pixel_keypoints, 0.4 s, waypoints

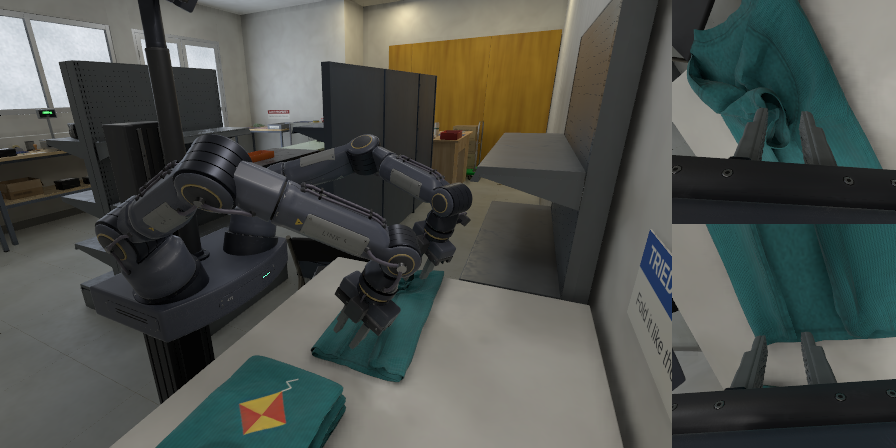R 23 217 710, -36 77 52, 70 59 -40, 33. L 217 116 934, -16 76 63, 43 63 -65, 31. Base. Camera 1302, -3 -94 -33

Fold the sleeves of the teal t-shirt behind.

R513570504496632504508660476 L593488525588556501579540510 B500500500
